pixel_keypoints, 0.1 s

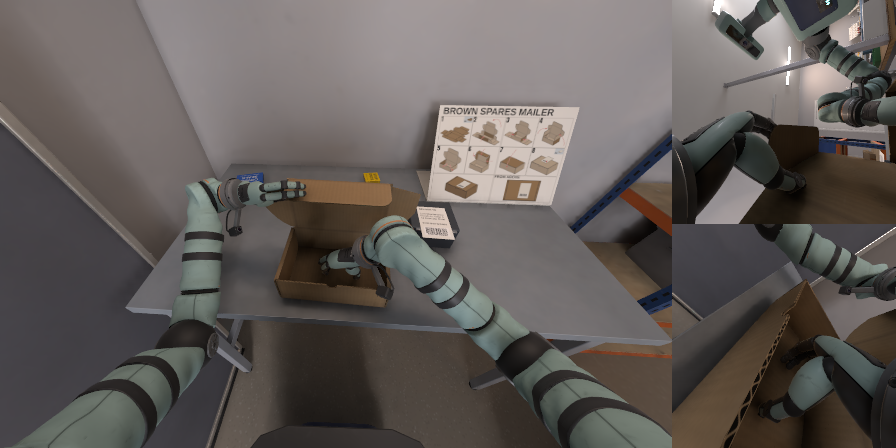R 11 122 547, 3 56 83, -97 -18 16, 58, tips 11 3 104, 17 74 105, 4 74 105. L -80 -59 455, 94 -5 34, -34 6 94, 54, tips 9 -9 105, 17 -76 106, 3 -75 105. Base. Head 2 35. Camera 491, -1 -70 -72

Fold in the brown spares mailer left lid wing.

R503541514518579513490570510t502502501i501500501m500501500 L401473544459473550466461536t498513499i503502500m500500500 B500500500 E500500
